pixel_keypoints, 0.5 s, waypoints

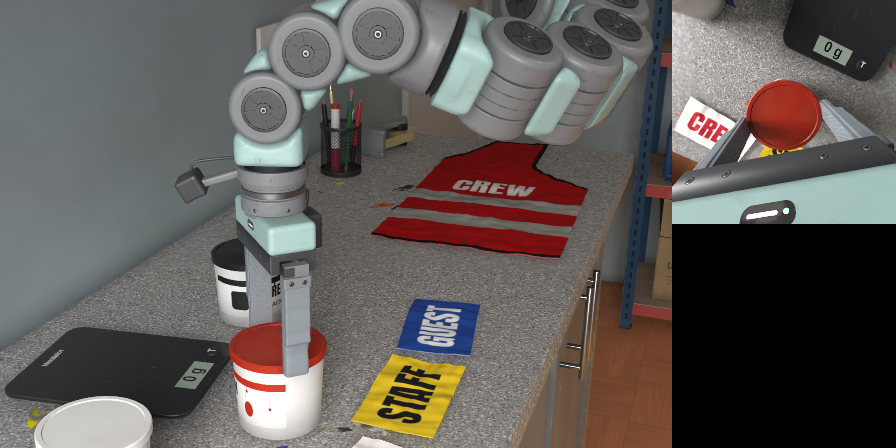R -61 119 971, 0 94 34, -38 -32 87, 100. Base. Camera 539, 0 -94 -34

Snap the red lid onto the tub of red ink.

R440520503461717508426649499 B500500500
